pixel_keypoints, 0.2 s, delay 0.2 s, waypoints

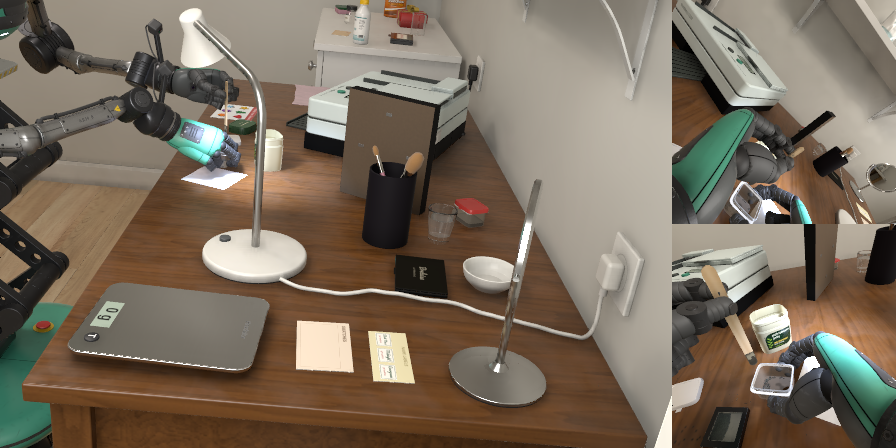R -235 -136 1510, 16 38 91, 95 18 -25, 32, tips 15 21 124, 24 67 125, 7 68 125, -10 43 56, -22 42 51. L -223 -262 1491, 52 48 -71, -84 15 -51, 0, tips 14 -41 124, 23 -53 125, 5 -54 125, -11 -43 56, -22 -42 51. Base. Camera 529, 9 -91 -41

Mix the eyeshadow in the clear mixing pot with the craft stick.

R365350498376393497393397500t501521495i499490497m499490497r500499501l500500500 L367256537384285539393284539t501484494i499507497m500507496r501501500l500500500 B500500500
